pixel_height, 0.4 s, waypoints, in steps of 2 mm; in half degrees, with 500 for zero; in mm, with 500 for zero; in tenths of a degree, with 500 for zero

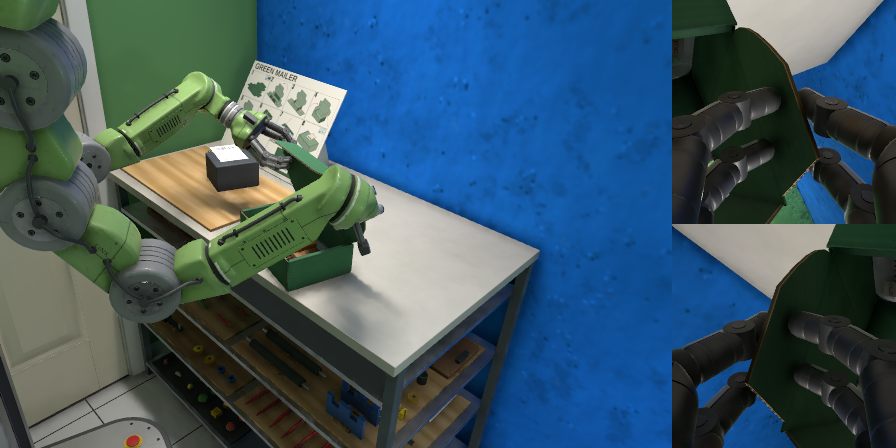R 70 470 895, 17 52 84, -91 42 -7, 6, tips 19 -11 147, 18 11 147, -18 14 146, -18 -10 147. L -84 469 1141, 84 50 -22, 47 -44 76, 6, tips 18 12 146, 18 -10 147, -18 -14 146, -18 10 147. Base. Camera 1459, 3 49 87, 100 -6 0

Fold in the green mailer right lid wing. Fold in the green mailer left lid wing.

R354209495500505503498t500500500i500498500m500494501r500504500 L286157495497494502498t500500500i500501499m500505500r500498499 B500500500
